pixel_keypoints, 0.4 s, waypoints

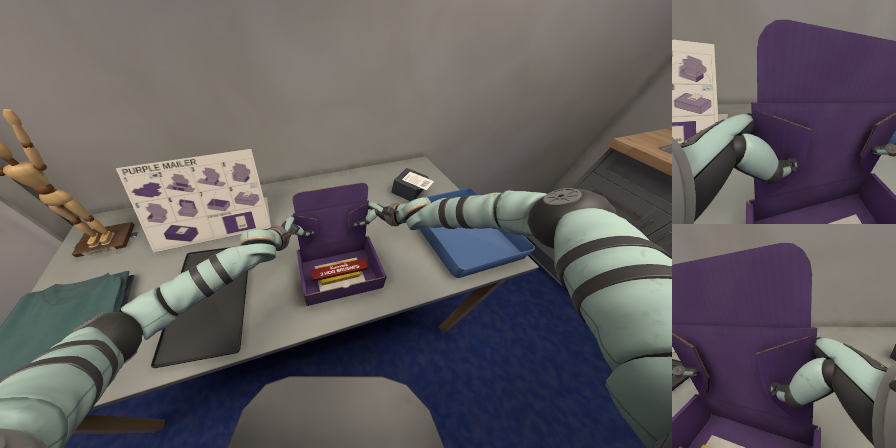R 60 -7 716, -76 53 38, -17 -72 68, 5, tips 13 32 102, 18 49 104, 4 50 104. L -77 19 692, 73 23 64, 35 68 -64, 5, tips 13 -32 102, 17 -49 104, 3 -51 104. Base. Head 0 45. Camera 685, 0 -67 -74

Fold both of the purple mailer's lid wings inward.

R550462501521502493518490503t500499500i501502500m500502500 L437494500474515490471504500t501500500i500499500m500499500 B500500500 E500501
